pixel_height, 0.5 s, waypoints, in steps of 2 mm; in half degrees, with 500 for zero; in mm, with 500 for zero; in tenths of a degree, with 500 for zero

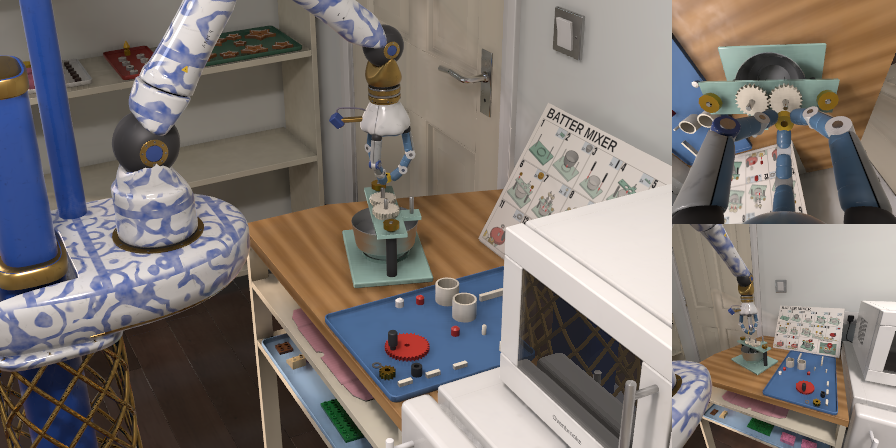R 64 783 1739, 1 100 -1, 44 0 90, 16, tips 0 -17 146, 15 8 146, -12 7 146. Base. Camera 1753, -2 45 89, 100 4 0

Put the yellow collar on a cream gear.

R383178480500500500485t500510495i487492493m512494493 B500500500
